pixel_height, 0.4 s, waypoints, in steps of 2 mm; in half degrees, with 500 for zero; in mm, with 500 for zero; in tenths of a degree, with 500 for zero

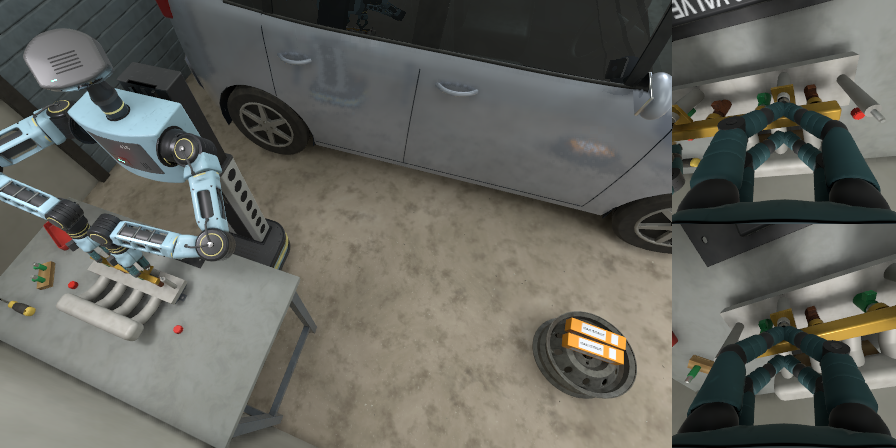R -861 992 436, -12 98 -17, 80 0 -60, 0, tips 18 -5 130, 19 5 130, -19 5 130, -19 -5 130. L -717 992 381, -11 98 -18, 85 0 -53, 0, tips 18 5 130, 19 -5 130, -19 -5 130, -19 5 130. Base. Camera 1950, -6 88 47, 100 6 0

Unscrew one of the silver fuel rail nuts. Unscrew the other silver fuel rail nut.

R102255479500500501500t500511495i500483491m500483490r500517490 L138269479500499500500t500490495i500517491m500517491r500483491 B500500500
